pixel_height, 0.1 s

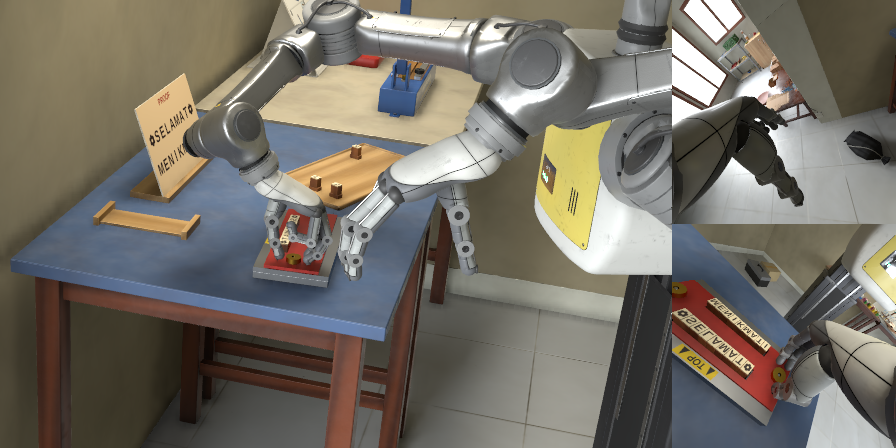R 0 769 1649, 0 100 -1, 100 0 1, 30, tips 15 28 134, 26 74 136, 7 73 135, -11 43 71. L 119 482 1038, 0 100 0, 99 0 16, 104, tips 9 10 133, 25 -112 135, 6 -113 135, -11 -113 131. Base. Camera 815, 3 40 92, 100 -9 0

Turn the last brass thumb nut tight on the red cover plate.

R293251046502444500501t500500500i500500500m500500500r500500500 L409259333500500500500 B500500500
